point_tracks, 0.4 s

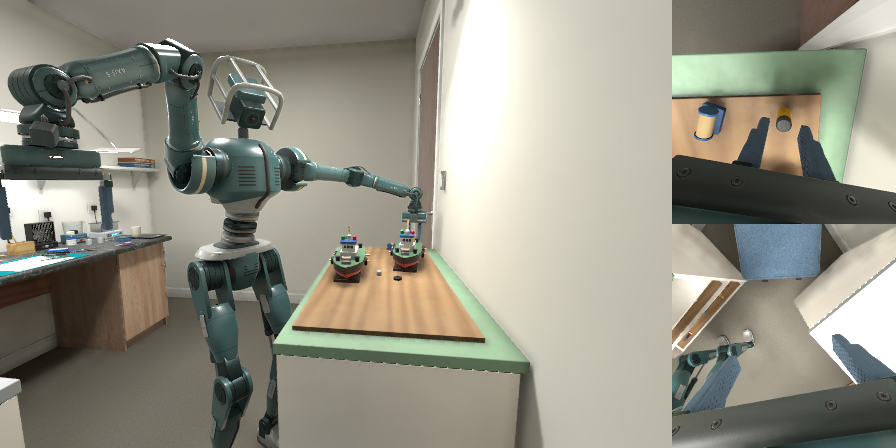R -437 4 485, 0 99 13, -62 10 -78, 110. L 376 63 1470, 1 99 13, 92 5 -39, 35. Base. Camera 330, 0 -99 -13
0: (50.9, 148.1, 0.469)
1: (109.2, 221.3, 0.535)
2: (0.0, 230.4, 0.434)
10: (413.7, 211.3, 1.454)
11: (418.9, 236.5, 1.459)
12: (407.2, 235.8, 1.480)
base: (0.000, 0.000, 0.000)

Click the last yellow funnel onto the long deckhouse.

10: (413.6, 215.3, 1.455)
11: (418.8, 240.5, 1.460)
12: (407.1, 239.7, 1.481)
